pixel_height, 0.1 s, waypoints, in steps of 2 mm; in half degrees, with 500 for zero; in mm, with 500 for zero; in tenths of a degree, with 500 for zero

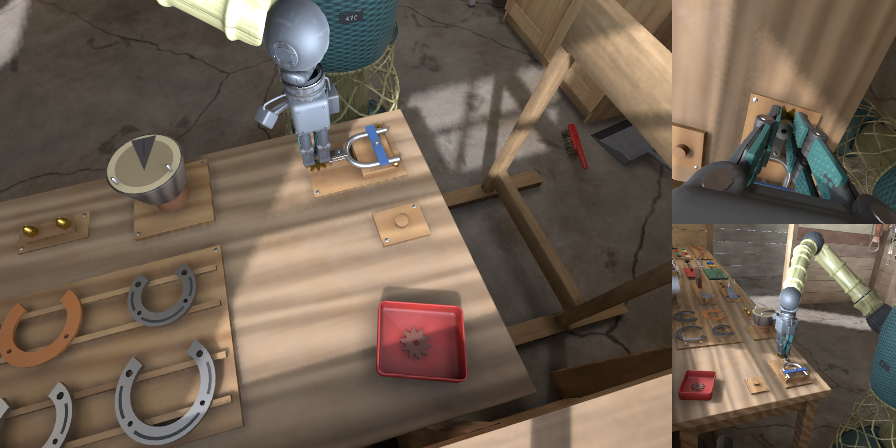R -64 529 436, 1 100 0, -26 0 97, 18. Base. Camera 1452, -4 88 47, 100 4 0

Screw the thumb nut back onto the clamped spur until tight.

R313149462500555501482 B500500500
